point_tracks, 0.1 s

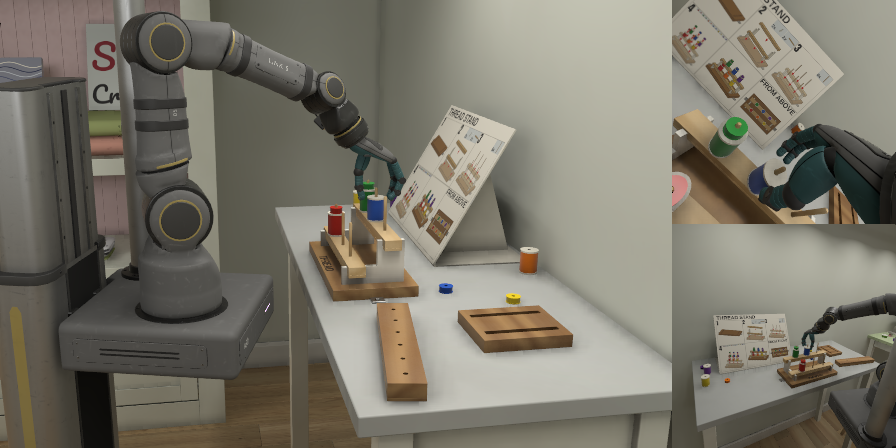R 75 -56 1424, -2 96 29, 99 -3 17, 41, tips 13 12 105, 20 66 106, 5 66 105. Base. Camera 465, 0 -97 -26
0: (378.0, 128.7, 1.389)
1: (359.3, 193.1, 1.419)
2: (391.7, 192.4, 1.429)
3: (0.013, 0.012, 0.105)
4: (0.020, 0.066, 0.106)
5: (0.005, 0.066, 0.105)
base: (0.000, 0.000, 0.000)

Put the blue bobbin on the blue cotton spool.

0: (380.7, 110.4, 1.376)
1: (362.3, 175.9, 1.405)
2: (394.0, 175.1, 1.417)
3: (0.013, 0.013, 0.105)
5: (0.005, 0.065, 0.105)
